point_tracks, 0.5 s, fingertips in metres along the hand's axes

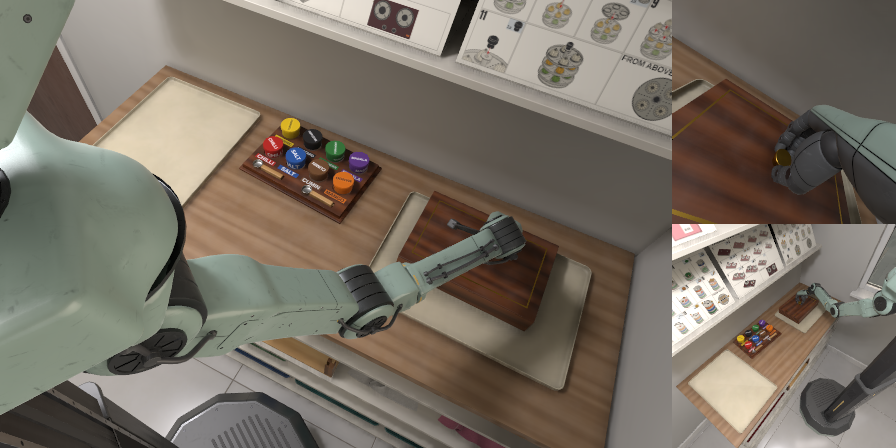R 367 61 1173, -6 55 83, 58 -66 48, 17, tips 20 39 148, 31 77 150, 8 73 150, -14 50 71. Base. Camera 1075, 5 -55 -83
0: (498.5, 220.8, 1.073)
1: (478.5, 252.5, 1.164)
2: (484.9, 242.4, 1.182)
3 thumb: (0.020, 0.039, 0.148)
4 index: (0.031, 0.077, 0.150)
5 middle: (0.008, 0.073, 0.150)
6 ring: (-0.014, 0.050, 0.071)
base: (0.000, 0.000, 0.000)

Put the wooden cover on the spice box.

0: (490.8, 197.9, 1.038)
1: (472.4, 230.3, 1.133)
2: (476.3, 224.3, 1.143)
3 thumb: (0.022, 0.067, 0.137)
4 index: (0.029, 0.062, 0.145)
5 middle: (0.007, 0.059, 0.144)
6 ring: (-0.014, 0.051, 0.068)
